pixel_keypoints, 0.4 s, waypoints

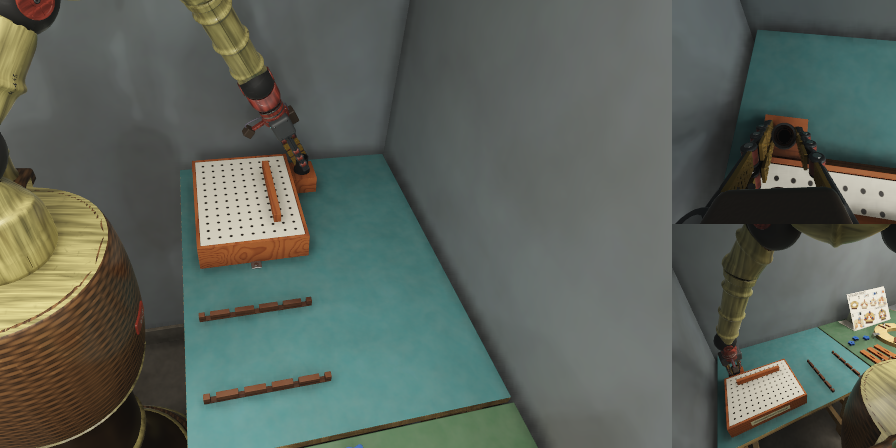R -97 -177 1349, 32 56 76, 40 65 -65, 33. Base. Camera 1743, 8 -73 -68

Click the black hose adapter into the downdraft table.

R448355499463398491465404507 B500500500
